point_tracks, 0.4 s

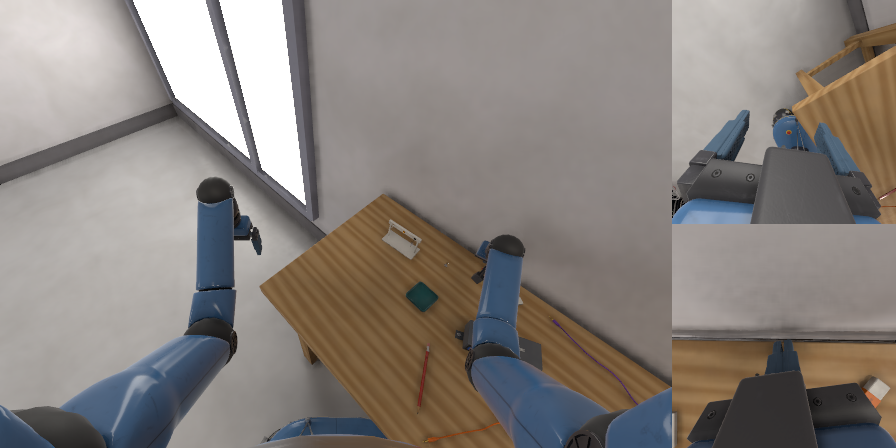R 492 116 938, 29 23 93, 81 46 -37, 3. L -272 71 832, 0 63 78, 100 0 0, 94. Base. Camera 835, 0 -63 -78
0: (496.2, 253.9, 0.827)
1: (484.3, 257.2, 0.942)
2: (491.4, 260.7, 0.934)
10: (227.8, 221.2, 0.739)
11: (259.7, 248.0, 0.832)
12: (219.8, 247.9, 0.833)
base: (0.000, 0.000, 0.000)

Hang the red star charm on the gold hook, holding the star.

0: (495.7, 254.6, 0.830)
1: (483.3, 257.5, 0.946)
2: (491.5, 261.7, 0.936)
10: (228.2, 222.5, 0.742)
11: (259.9, 249.1, 0.835)
12: (220.2, 248.9, 0.835)
